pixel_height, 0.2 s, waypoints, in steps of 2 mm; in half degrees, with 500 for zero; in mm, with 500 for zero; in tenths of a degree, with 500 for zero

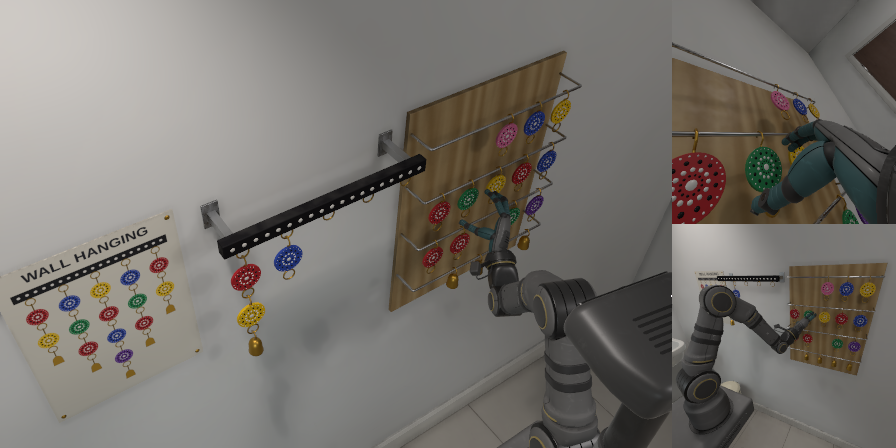R 315 1001 1097, -56 0 83, 63 -64 43, 73, tips 13 -4 105, 18 82 105, 3 82 105. Base. Camera 2167, 0 69 72, 100 -1 0

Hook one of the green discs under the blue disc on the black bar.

R476207582500500500499t500501500i500501500m500499500 B500500500
